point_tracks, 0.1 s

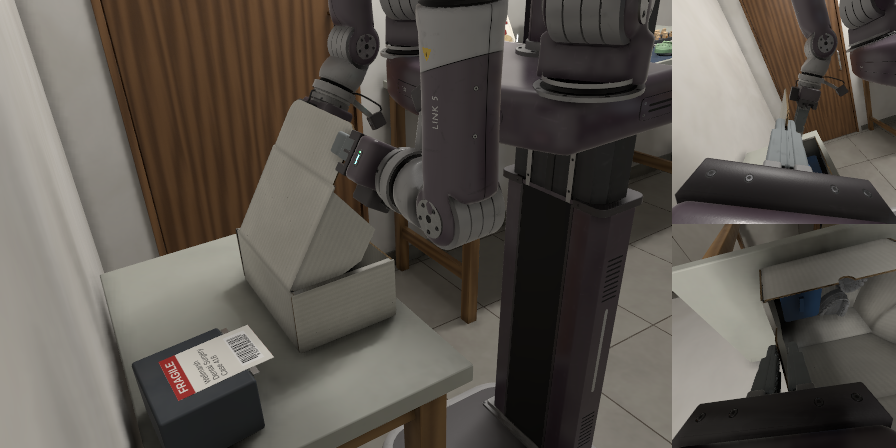R -59 -78 890, -39 91 14, 45 32 -83, 15. L 12 -98 688, -46 -37 81, 80 24 56, 2. Base. Camera 1346, -8 -88 -46
0: (327.0, 105.3, 0.873)
1: (294.0, 172.3, 0.905)
2: (302.7, 177.7, 0.876)
10: (397.3, 173.7, 0.591)
11: (351.5, 147.7, 0.694)
12: (337.9, 142.3, 0.682)
base: (0.000, 0.000, 0.000)

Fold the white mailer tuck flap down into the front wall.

0: (327.2, 105.4, 0.874)
1: (293.3, 172.0, 0.907)
2: (303.6, 178.2, 0.873)
10: (396.7, 173.0, 0.591)
11: (351.6, 147.3, 0.695)
12: (336.9, 141.5, 0.681)
